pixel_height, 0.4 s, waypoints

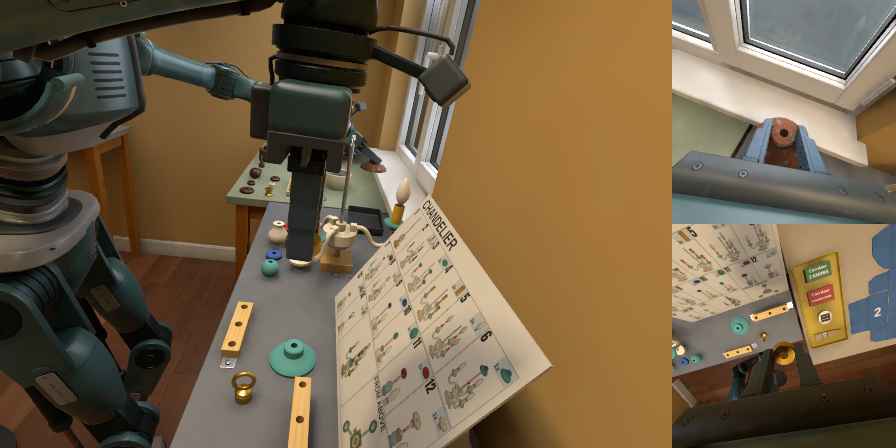R -10 138 270, -1 100 0, -6 0 -100, 29. L 151 266 1067, 81 56 17, 21 0 -98, 33. Base. Camera 483, 5 42 91, 99 -12 0

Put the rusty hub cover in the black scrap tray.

R303233345500500500471 L367197088501493500467 B500500500
